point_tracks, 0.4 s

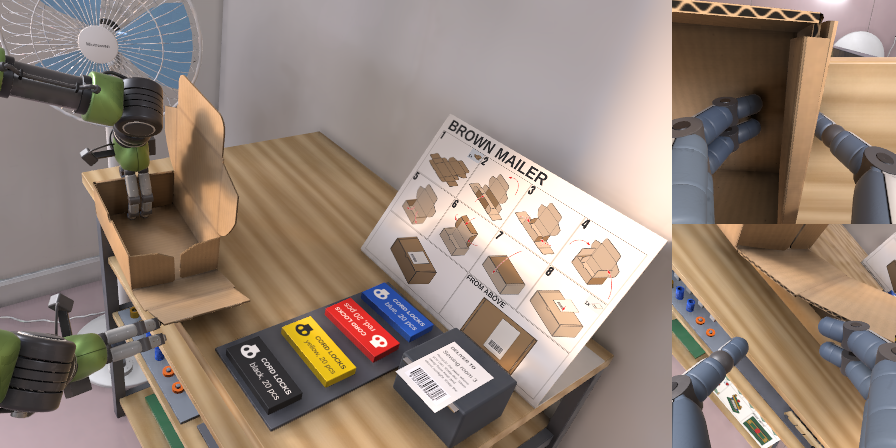R -294 169 851, 41 -5 91, 86 -31 -40, 59, tips 0 -39 145, 12 36 146, -12 38 147. L -380 -38 1090, -14 82 55, -51 -54 67, 37, tips 0 27 146, 12 -26 147, -12 -27 147. Base. Camera 1433, 15 -82 -56
0: (66.7, 359.1, 0.742)
1: (115.6, 343.9, 0.867)
2: (154.3, 331.4, 0.836)
3: (0.000, -0.039, 0.145)
4: (0.012, 0.036, 0.146)
5: (-0.012, 0.038, 0.147)
10: (129.8, 145.6, 1.025)
11: (129.1, 195.3, 1.109)
12: (137.4, 210.7, 1.071)
13: (0.000, 0.027, 0.146)
14: (0.012, -0.026, 0.147)
15: (-0.012, -0.027, 0.147)
base: (0.000, 0.000, 0.000)

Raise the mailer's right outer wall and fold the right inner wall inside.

0: (91.6, 327.8, 0.717)
1: (122.7, 317.2, 0.843)
2: (158.1, 281.7, 0.824)
4: (0.012, 0.040, 0.146)
10: (128.8, 151.0, 1.027)
11: (127.1, 198.6, 1.115)
12: (136.4, 216.3, 1.073)
13: (0.000, 0.028, 0.146)
14: (0.012, -0.031, 0.149)
15: (-0.012, -0.033, 0.149)
